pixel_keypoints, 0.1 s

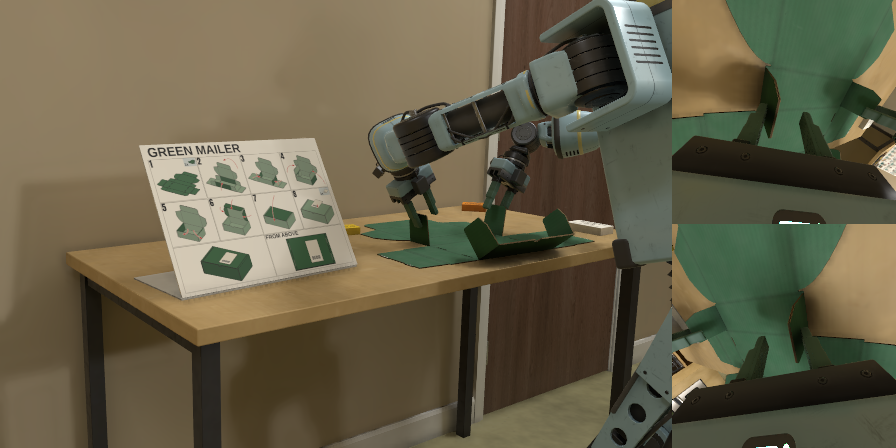R 412 -40 1939, -42 90 -10, 71 40 58, 46. L 217 -19 1812, 40 81 42, 73 -56 38, 46. Base. Camera 379, 1 -98 -18

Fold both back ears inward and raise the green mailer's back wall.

R663421490638477492652490490 L583429513607482512590500513 B500500500
